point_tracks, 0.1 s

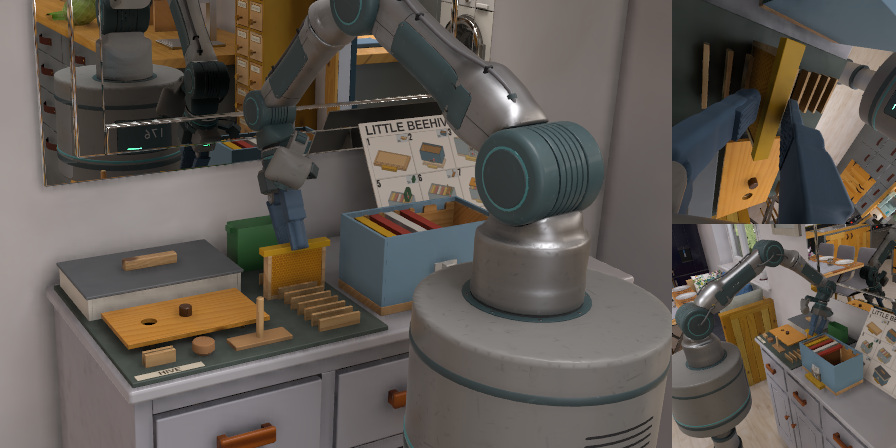R -69 34 1817, 21 98 -7, 47 -16 -87, 27. Base. Camera 748, 3 -94 -33
0: (283.0, 177.2, 1.825)
1: (290.9, 244.0, 1.837)
2: (302.4, 240.2, 1.796)
base: (0.000, 0.000, 0.000)

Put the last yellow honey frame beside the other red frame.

0: (283.0, 177.4, 1.825)
1: (292.5, 243.7, 1.831)
2: (300.5, 241.0, 1.802)
